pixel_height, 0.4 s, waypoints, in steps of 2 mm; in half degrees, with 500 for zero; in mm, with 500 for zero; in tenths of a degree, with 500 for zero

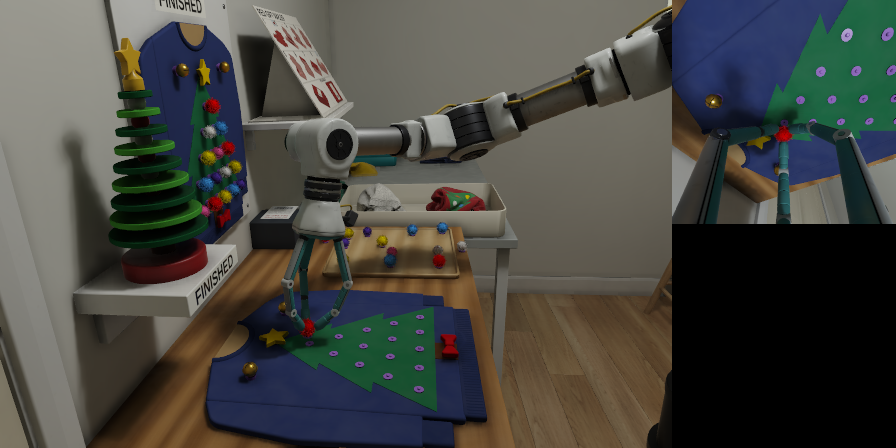R -67 407 700, -16 97 -20, 35 -13 -93, 19, tips 0 -16 199, 13 7 199, -16 8 199. Base. Camera 1281, -2 32 95, 100 6 0

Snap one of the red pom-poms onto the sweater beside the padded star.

R310330429500500500486t500505499i494496498m506497498 B500500500
